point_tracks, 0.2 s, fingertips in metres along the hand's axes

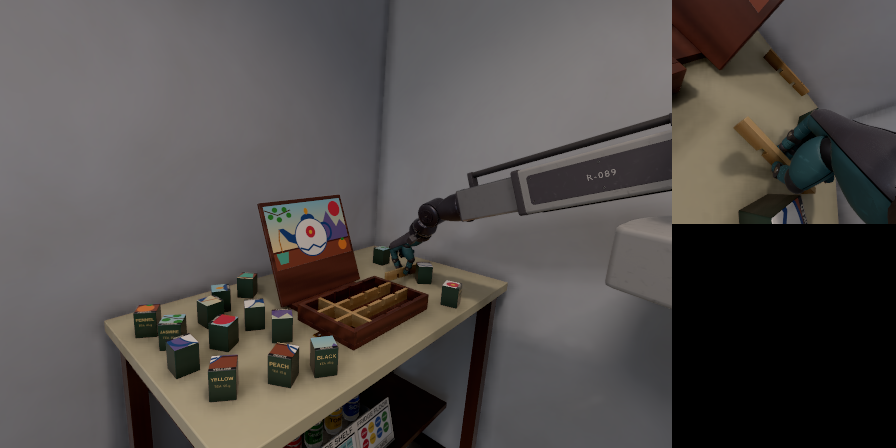R 206 141 1134, 12 93 34, -67 -18 72, 5, tips 15 37 121, 23 57 122, 7 56 123, -9 30 72, -17 31 63. Base. Camera 390, 4 -97 -22
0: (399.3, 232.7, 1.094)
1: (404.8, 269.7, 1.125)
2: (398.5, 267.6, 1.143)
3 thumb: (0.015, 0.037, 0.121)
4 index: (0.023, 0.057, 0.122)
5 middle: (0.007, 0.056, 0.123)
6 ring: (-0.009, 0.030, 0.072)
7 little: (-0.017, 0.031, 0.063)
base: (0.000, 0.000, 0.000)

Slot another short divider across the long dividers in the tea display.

0: (399.3, 232.7, 1.094)
1: (404.3, 269.5, 1.127)
2: (399.1, 267.8, 1.141)
3 thumb: (0.016, 0.048, 0.117)
4 index: (0.022, 0.051, 0.121)
5 middle: (0.006, 0.051, 0.120)
6 ring: (-0.009, 0.029, 0.068)
7 little: (-0.016, 0.031, 0.059)
